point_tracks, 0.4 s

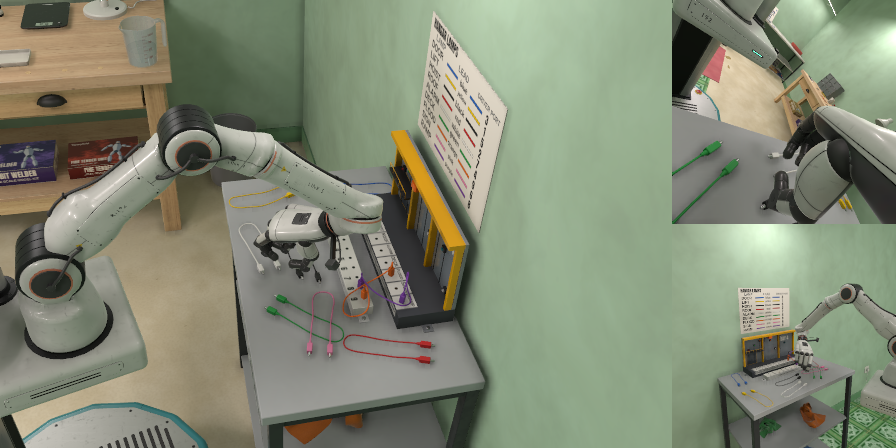R -124 91 1690, -18 58 80, -93 -37 6, 11, tips 24 43 155, 25 90 157, 9 62 105, -14 57 94, -30 55 85. Base. Camera 2033, 4 -76 -65
0: (289.1, 232.7, 1.594)
1: (288.7, 263.8, 1.689)
2: (276.5, 258.9, 1.691)
3: (0.024, 0.043, 0.155)
4: (0.025, 0.090, 0.157)
5: (0.009, 0.062, 0.105)
6: (-0.014, 0.057, 0.094)
7: (-0.030, 0.055, 0.085)
base: (0.000, 0.000, 0.000)

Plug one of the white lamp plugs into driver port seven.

0: (280.4, 220.8, 1.627)
1: (280.5, 259.1, 1.706)
2: (267.7, 256.6, 1.705)
3: (0.024, 0.044, 0.155)
6: (-0.014, 0.058, 0.094)
